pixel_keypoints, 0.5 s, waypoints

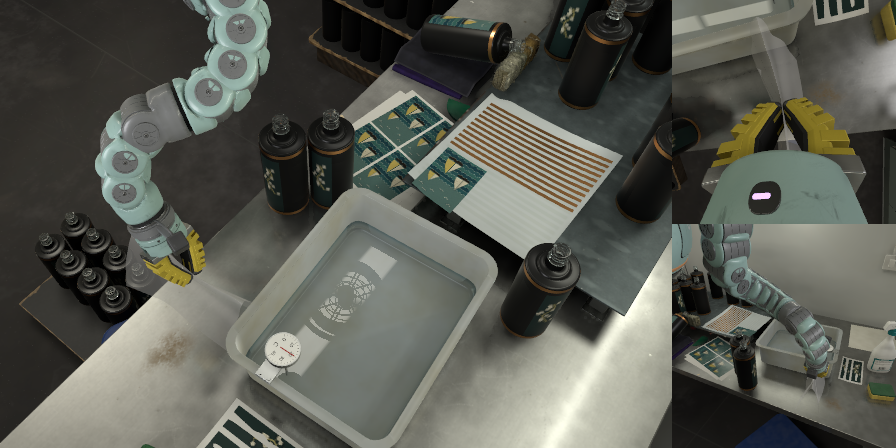R -233 73 995, 33 72 61, -61 66 -44, 0. Camera 1023, 0 -55 -83

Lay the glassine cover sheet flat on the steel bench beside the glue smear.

R321517560361588554354598556
